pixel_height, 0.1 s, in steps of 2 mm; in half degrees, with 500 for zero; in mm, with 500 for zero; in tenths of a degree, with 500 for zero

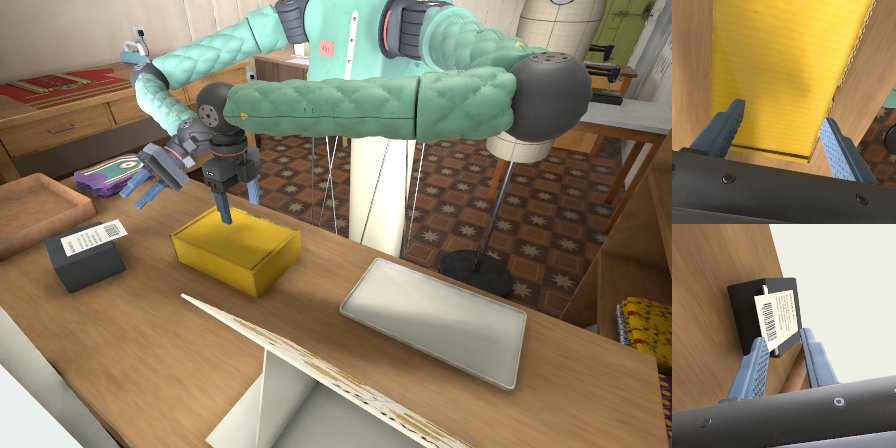R -457 411 666, -54 41 -73, -26 -91 -32, 32. L -199 400 610, 0 100 0, 49 0 87, 75. Base. Camera 1390, 0 59 81, 100 0 0

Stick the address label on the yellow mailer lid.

R131198488497503504500 L233215498500500500500 B500500500
